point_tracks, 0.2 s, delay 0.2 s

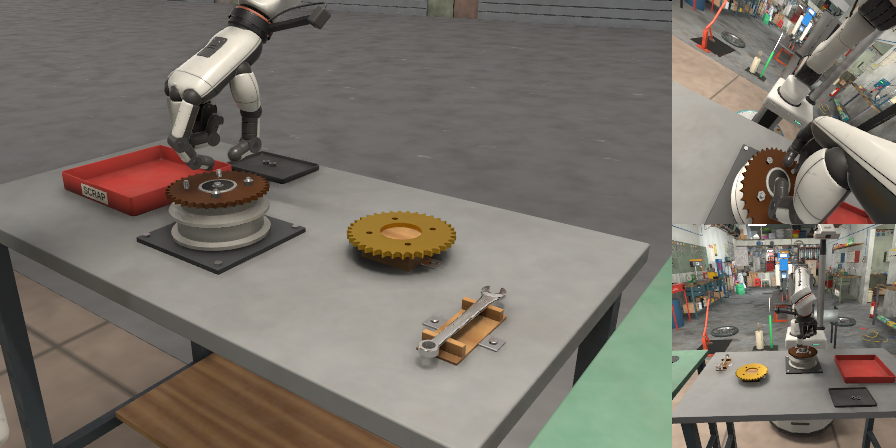R -166 -83 955, 2 92 39, -77 27 -59, 11, tips 25 44 155, 25 90 157, 9 62 105, -14 57 94, -30 56 85. Base. Camera 409, -1 -92 -39
0: (211.9, 82.0, 0.909)
1: (229.0, 163.3, 0.964)
2: (210.6, 167.9, 0.946)
3: (0.025, 0.044, 0.155)
4: (0.025, 0.090, 0.157)
5: (0.009, 0.062, 0.105)
6: (-0.014, 0.057, 0.094)
7: (-0.030, 0.056, 0.085)
base: (0.000, 0.000, 0.000)

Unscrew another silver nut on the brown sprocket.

0: (206.5, 100.6, 0.884)
1: (224.7, 183.9, 0.936)
2: (203.3, 186.7, 0.926)
4: (0.025, 0.089, 0.157)
5: (0.008, 0.061, 0.105)
